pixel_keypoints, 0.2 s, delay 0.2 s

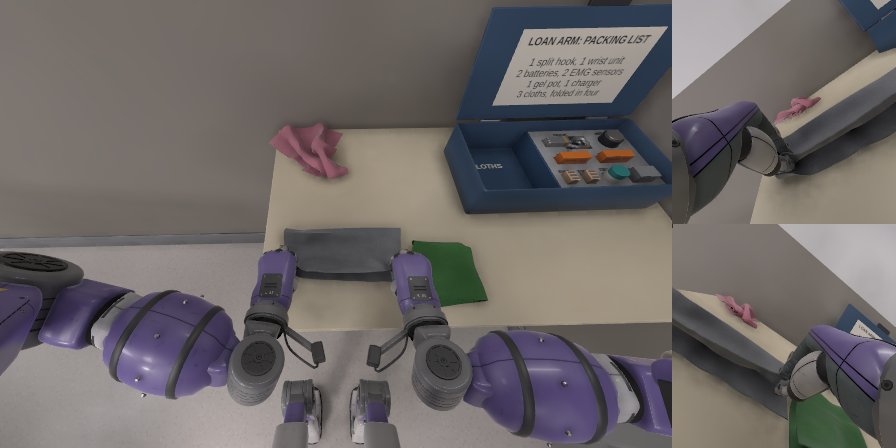R 121 87 524, 0 -2 100, 0 -100 -2, 0, tips 14 40 125, 20 50 125, 4 49 126, -13 47 122. L -91 83 526, 0 -2 100, 0 100 2, 0, tips 15 -39 125, 20 -53 126, 5 -52 126, -12 -47 122. Base. Head 0 60. Camera 1285, 0 -50 -87

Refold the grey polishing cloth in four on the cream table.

R574582495557569496557554496t501496498i501512501m499510499r500513501 L443578495456566496455552496t500503498i501494499m499491499r499483502 B500500500
